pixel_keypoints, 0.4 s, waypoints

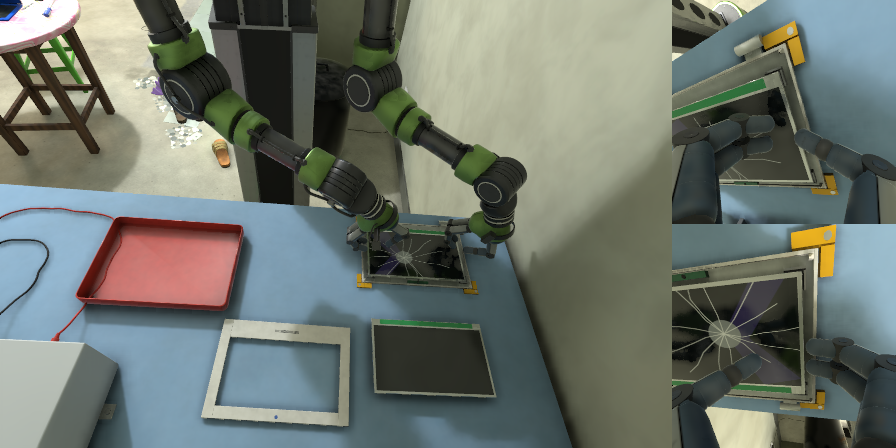R 98 54 832, 7 60 80, -100 3 6, 42, tips 0 -30 130, 12 29 130, -12 29 131. L 304 59 850, -33 46 82, 84 54 4, 19, tips 0 19 129, 12 -18 131, -12 -18 131. Base. Camera 712, 9 -59 -80

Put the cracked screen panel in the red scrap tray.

R540492514553535512525536513t500500500i500500500m500500500 L650506514624545512609530512t500500500i500500500m500500500 B500500500
